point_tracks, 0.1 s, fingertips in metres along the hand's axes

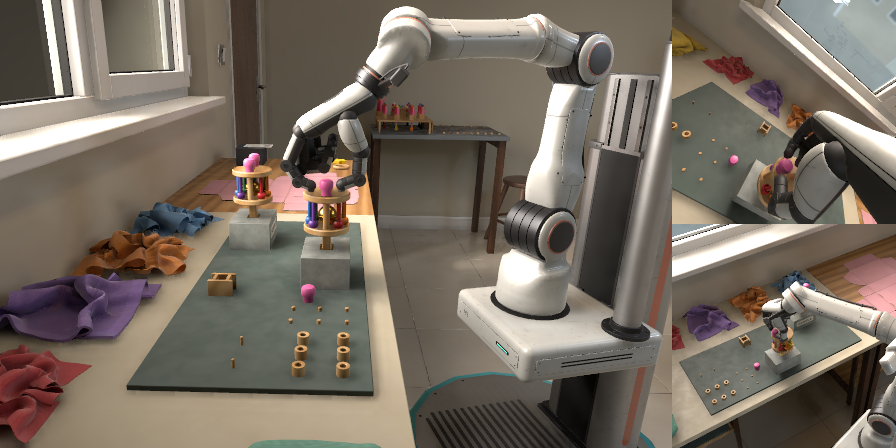R -18 -58 928, 1 95 31, -100 -1 4, 19, tips 24 38 155, 24 94 157, 9 62 103, -14 57 89, -31 57 80. Base. Camera 410, 1 -95 -30
0: (324.3, 123.3, 0.890)
1: (335.9, 190.7, 0.927)
2: (314.4, 190.7, 0.928)
3 thumb: (0.024, 0.038, 0.155)
4 index: (0.024, 0.094, 0.157)
5 middle: (0.009, 0.062, 0.103)
6 ring: (-0.014, 0.057, 0.089)
7 little: (-0.031, 0.057, 0.080)
base: (0.000, 0.000, 0.000)

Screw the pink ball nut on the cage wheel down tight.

0: (324.7, 122.9, 0.892)
1: (335.1, 189.8, 0.932)
2: (314.3, 190.9, 0.924)
5 middle: (0.009, 0.062, 0.106)
6 ring: (-0.014, 0.057, 0.093)
7 little: (-0.030, 0.057, 0.082)
